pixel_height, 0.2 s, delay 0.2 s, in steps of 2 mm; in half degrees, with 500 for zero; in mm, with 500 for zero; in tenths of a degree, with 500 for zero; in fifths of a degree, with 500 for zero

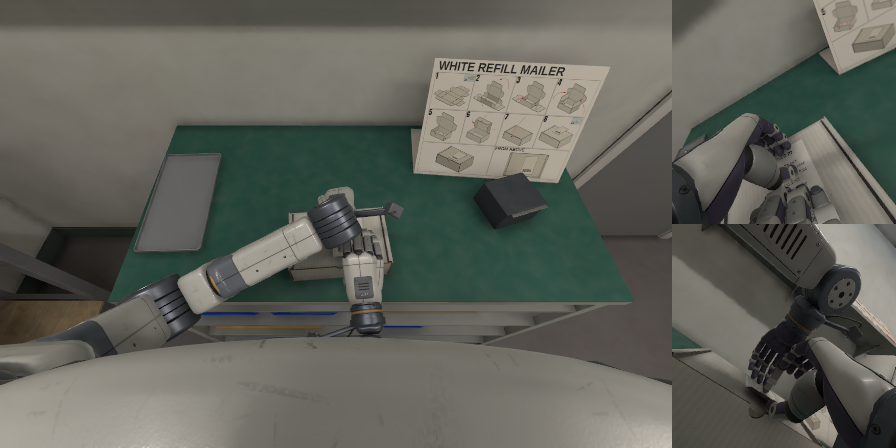R 31 570 277, -5 49 87, -8 -87 49, 50, tips 16 10 124, 20 76 125, 3 75 125, -13 73 122, -28 78 110. L 30 594 355, 14 99 5, 9 4 -100, 22, tips 15 -27 125, 21 -66 126, 4 -63 125, -12 -66 122, -27 -68 109. Base. Head 0 60. Camera 1485, 0 87 50, 100 0 0

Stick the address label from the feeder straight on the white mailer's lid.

R376249459490498504512t501492497i501503500m501505500r500507500l500503499 L348223442499499502503t499500500i500500500m500492503r500500500l500499500 B500500500
